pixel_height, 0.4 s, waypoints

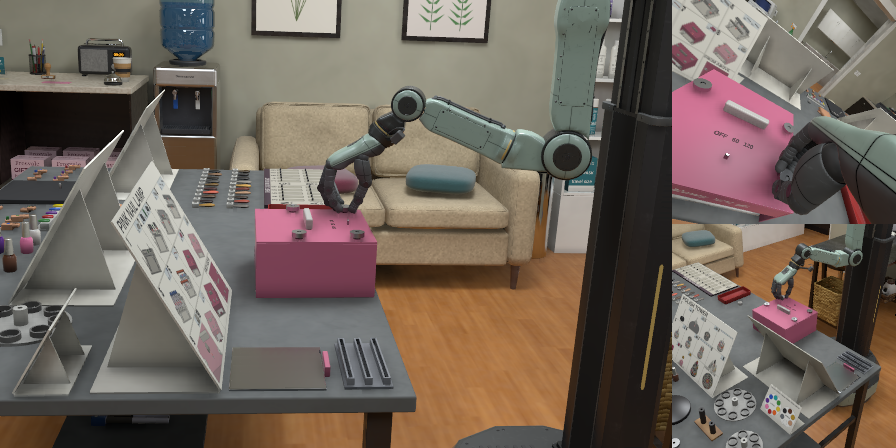R 37 442 1708, -1 100 0, -99 -1 16, 15, tips 18 40 147, 27 69 148, 6 79 149, -16 73 145. Base. Camera 577, 1 27 96, 100 -4 0

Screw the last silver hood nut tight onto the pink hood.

R344205133500501500503t500498500i500501500m500501500r500502500 B500500500
